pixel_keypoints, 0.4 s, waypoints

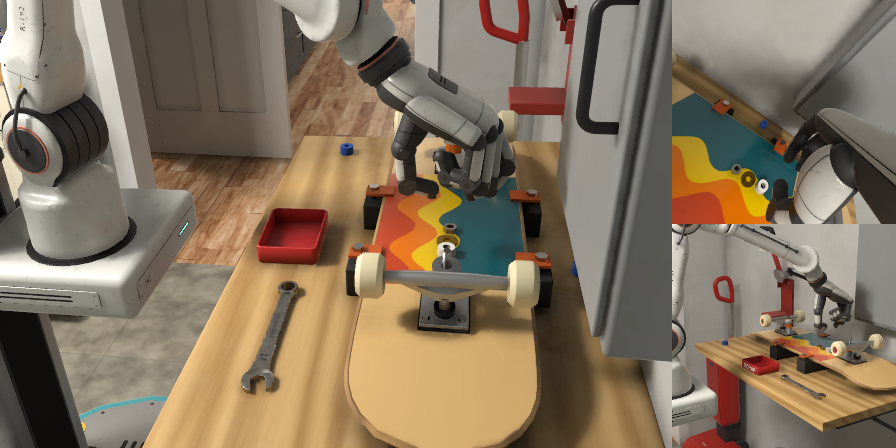R 147 -30 914, 4 87 50, 98 5 -18, 15, tips 24 41 155, 24 93 157, 9 62 105, -14 57 94, -31 55 84. Base. Camera 573, -4 -87 -50

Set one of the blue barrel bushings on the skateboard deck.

R618331499598462500629464499t500494507i498508509m500500500r500500500l500501499
